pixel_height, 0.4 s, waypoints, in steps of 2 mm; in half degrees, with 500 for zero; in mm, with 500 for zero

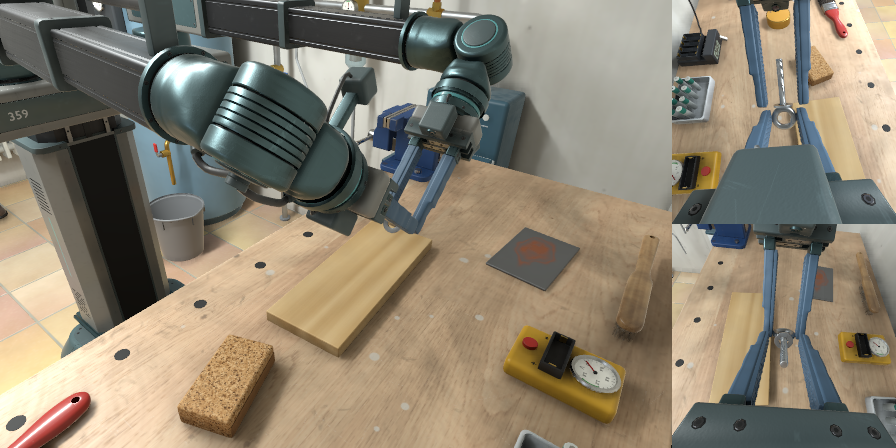R 66 248 421, 47 64 61, 79 1 -61, 36. L 82 259 442, -45 68 -58, -80 -1 60, 30. Camera 1310, 1 52 85, 100 -2 0

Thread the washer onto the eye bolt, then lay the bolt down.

R371221537506500495500 L399223520506500496470
